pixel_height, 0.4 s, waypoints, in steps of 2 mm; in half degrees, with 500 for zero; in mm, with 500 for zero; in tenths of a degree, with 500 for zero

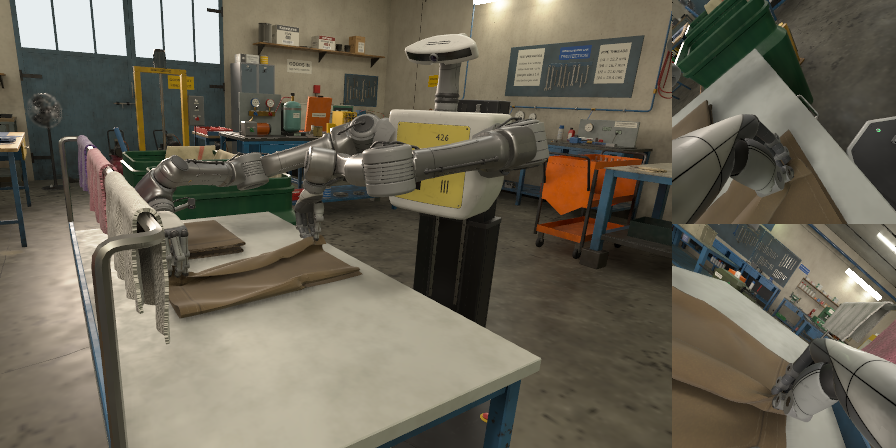R -344 388 958, 16 95 -26, 50 -31 -81, 0, tips 17 41 134, 25 55 136, 9 54 135, -11 51 132. L -46 383 1251, 16 95 -26, 51 -31 -80, 0, tips 18 -48 132, 23 -63 135, 6 -62 135, -11 -57 132. Base. Camera 1236, 1 26 96, 100 -4 0

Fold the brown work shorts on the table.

R180269424t505539480i494476488m497489494r500501500 L314236426t503471485i498520492m499510495r500500500 B500500500
